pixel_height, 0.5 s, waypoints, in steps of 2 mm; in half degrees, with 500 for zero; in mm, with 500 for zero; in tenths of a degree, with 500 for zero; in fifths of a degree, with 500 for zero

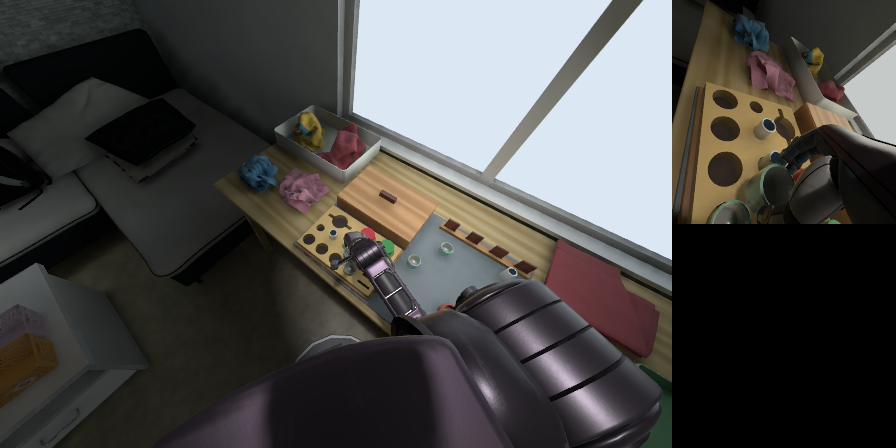R 45 651 312, 0 100 0, -16 0 99, 36, tips 13 13 104, 20 61 105, 6 61 105, -8 35 47, -18 35 43. Base. Head -21 57. Camera 1511, 0 84 54, 100 0 0

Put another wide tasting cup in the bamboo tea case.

R334253415500498500485t501516497i499492498m500492498r500500500l500500501 E501500
